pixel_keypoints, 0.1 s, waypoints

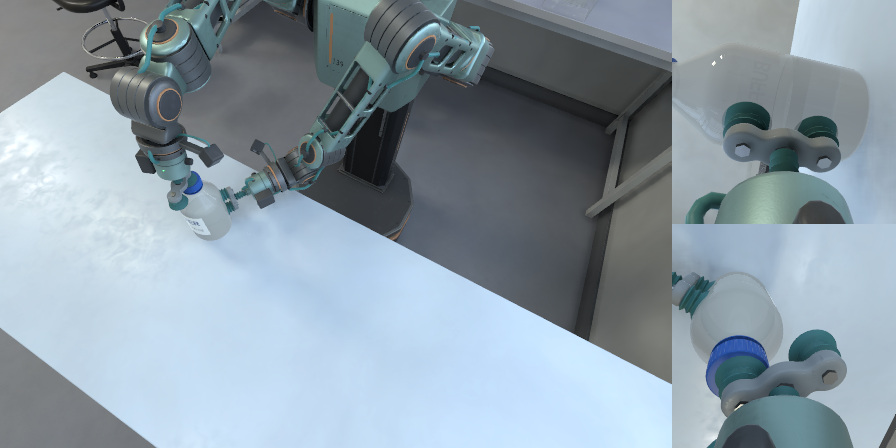R -271 -48 616, -7 65 75, -11 75 -66, 0. L -238 -45 731, -86 46 -22, 2 46 89, 0. Camera 1589, 5 -49 -87

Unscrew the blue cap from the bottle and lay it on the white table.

R329374507350454503346464502 L438430498389470499386463498
